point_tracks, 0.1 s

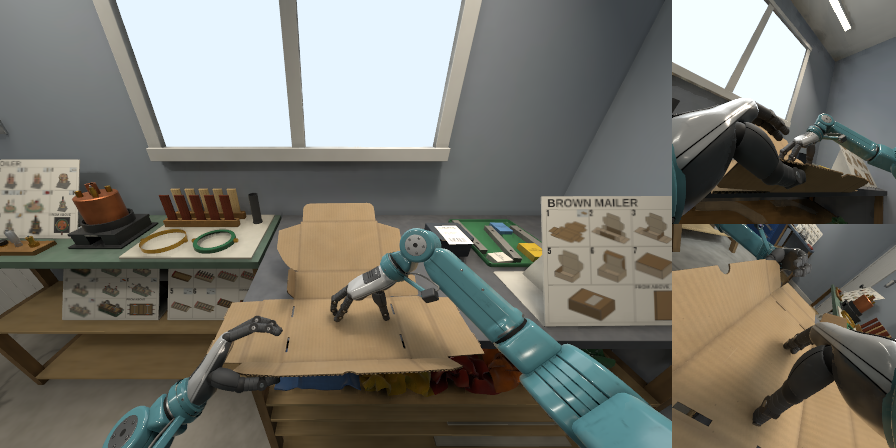R 59 218 531, -3 87 49, -100 -3 -1, 96, tips 15 -13 123, 21 104 125, 4 107 125. L -112 228 399, 99 0 15, 6 94 -35, 58, tips 12 -6 124, 21 -79 125, 4 -79 126. Base. Head 0 29. Camera 1259, 0 -88 -48
0: (365.0, 276.6, 0.472)
1: (384.5, 315.4, 0.532)
2: (335.6, 314.2, 0.530)
3: (0.015, -0.013, 0.123)
4: (0.021, 0.104, 0.125)
5: (0.004, 0.107, 0.125)
10: (199.3, 357.1, 0.381)
11: (271.2, 376.6, 0.385)
12: (273.0, 326.8, 0.412)
13: (0.012, -0.006, 0.124)
14: (0.021, -0.079, 0.125)
15: (0.004, -0.079, 0.126)
base: (0.000, 0.000, 0.000)
head: (-0.001, 0.501)

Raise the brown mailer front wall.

0: (363.8, 281.4, 0.479)
1: (382.7, 319.2, 0.537)
2: (337.7, 319.1, 0.536)
3: (0.012, -0.009, 0.124)
4: (0.021, 0.105, 0.125)
5: (0.005, 0.107, 0.126)
10: (203.6, 335.5, 0.391)
11: (274.6, 346.9, 0.410)
12: (275.1, 310.4, 0.434)
13: (0.017, -0.018, 0.124)
